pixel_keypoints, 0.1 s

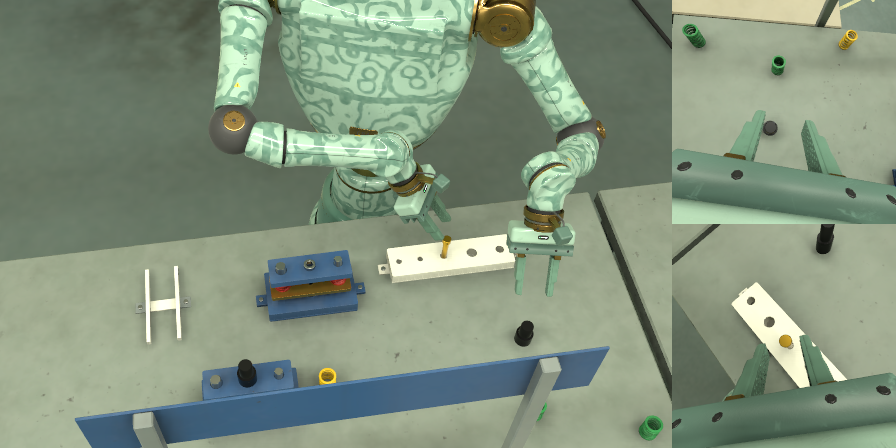R 209 3 1717, 53 64 55, -36 76 -54, 37. L 360 116 1566, -4 94 33, -100 -6 4, 44. Base. Camera 1528, 0 -58 -82

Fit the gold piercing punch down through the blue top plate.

R577446503610490503601522503 L703501500 B500500500
